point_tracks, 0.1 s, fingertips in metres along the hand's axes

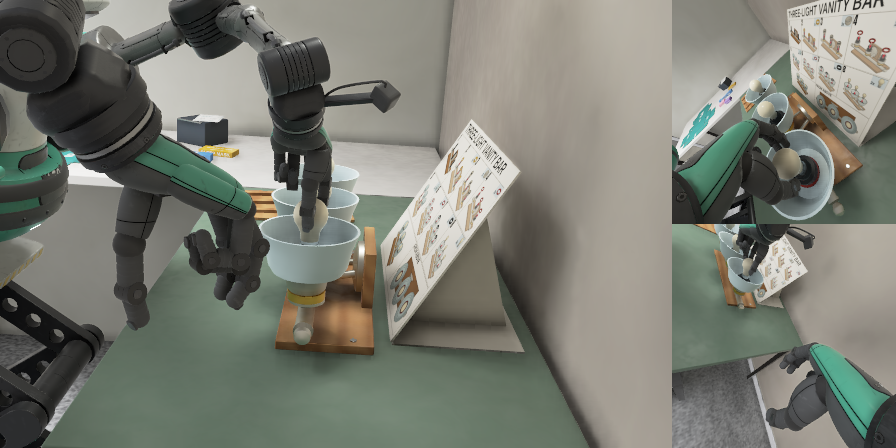R -113 56 549, -5 96 29, 75 -15 64, 62, tips 14 8 124, 23 85 125, 6 85 126, -10 40 66, -22 39 60. L -32 -14 944, -6 95 30, -11 29 -95, 47, tips 15 -15 124, 24 -78 126, 7 -77 125, -10 -40 66, -21 -39 59. Base. Camera 457, 6 -95 -30
0: (184.2, 139.2, 0.514)
1: (134.6, 309.2, 0.523)
2: (230.8, 285.7, 0.575)
3 thumb: (0.014, 0.008, 0.124)
4 index: (0.023, 0.085, 0.125)
5 middle: (0.006, 0.085, 0.126)
6 ring: (-0.010, 0.040, 0.066)
7 little: (-0.022, 0.039, 0.060)
10: (315.4, 120.4, 0.908)
11: (306.4, 220.0, 0.912)
12: (313.6, 205.5, 0.976)
13 thumb: (0.015, -0.015, 0.124)
14 index: (0.024, -0.078, 0.126)
15 middle: (0.007, -0.077, 0.125)
16 ring: (-0.010, -0.040, 0.066)
17 little: (-0.021, -0.039, 0.059)
base: (0.000, 0.000, 0.000)

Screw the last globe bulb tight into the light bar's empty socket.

0: (182.4, 138.8, 0.513)
1: (133.0, 309.1, 0.522)
2: (229.5, 285.3, 0.575)
3 thumb: (0.015, 0.008, 0.124)
6 ring: (-0.010, 0.041, 0.065)
7 little: (-0.021, 0.039, 0.060)
10: (314.5, 120.8, 0.908)
11: (316.0, 220.9, 0.914)
12: (301.8, 205.4, 0.974)
13 thumb: (0.016, -0.015, 0.124)
14 index: (0.024, -0.077, 0.126)
17 little: (-0.021, -0.040, 0.059)
